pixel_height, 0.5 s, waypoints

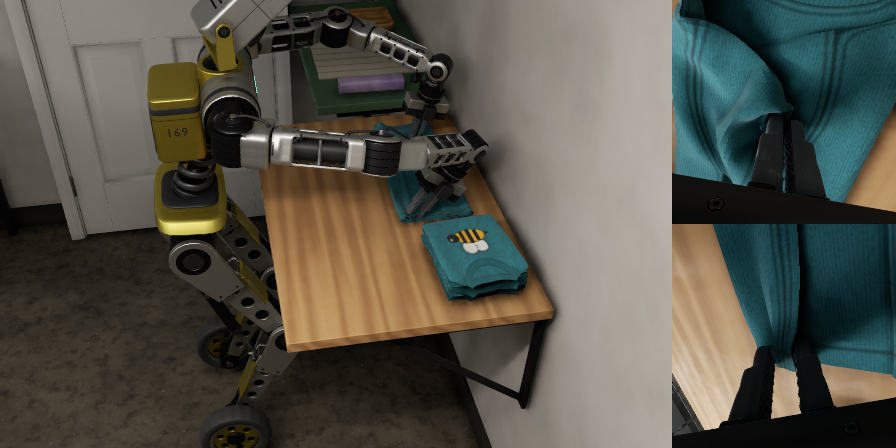R 187 1160 1474, -57 82 -10, 81 57 14, 18. L 208 1156 1794, -25 97 -4, 95 26 16, 4. Base. Camera 1186, 0 63 78, 100 0 0

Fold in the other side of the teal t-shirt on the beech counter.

R418209026501500495499 L416135030500500498516
